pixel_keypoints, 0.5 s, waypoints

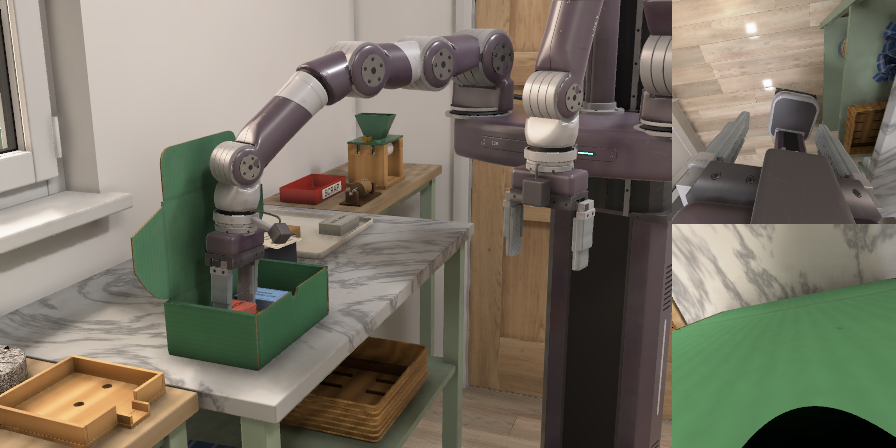R -158 129 1263, -4 98 20, 42 -16 89, 60. L 300 42 1158, 3 96 26, -73 -16 66, 94. Base. Camera 503, -2 -97 -26

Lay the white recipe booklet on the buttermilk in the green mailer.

R400510500382634495415610505 L711419500673531500744553500 B500500500
